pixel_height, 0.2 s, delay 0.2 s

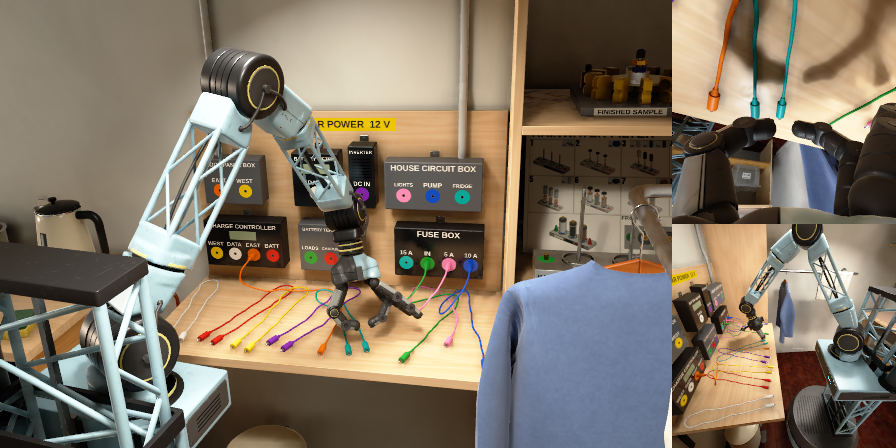R 29 784 1380, 12 95 -29, 98 -7 20, 18, tips 0 -22 158, 30 122 159, 0 20 160, -30 125 157. Base. Camera 836, -2 35 94, 100 5 0

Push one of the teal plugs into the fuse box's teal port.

R363330039508500502499t500500499i500504496m500500500r500500500
